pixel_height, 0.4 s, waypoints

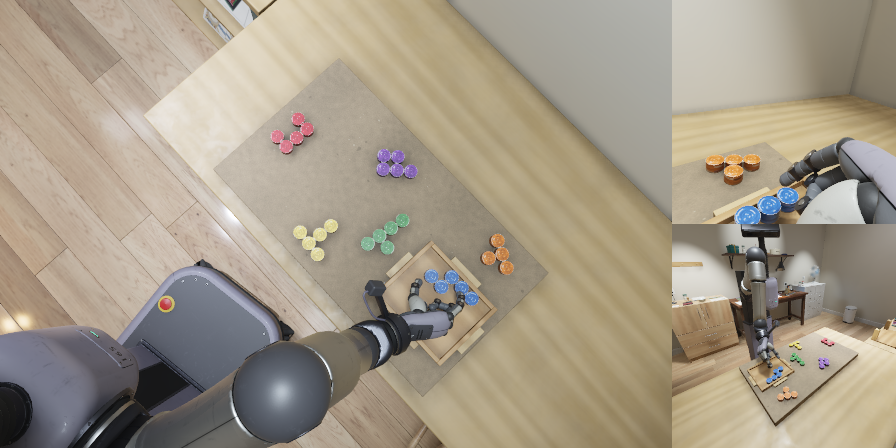R 178 908 6, 30 72 62, 94 -14 -30, 39, tips 12 4 105, 12 74 106, 5 36 62, -9 34 55. Base. Camera 998, 1 99 13, 100 -1 0

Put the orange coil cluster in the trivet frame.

R479272078493439509501t500500500i500500500m500500500r500500499 B500500500
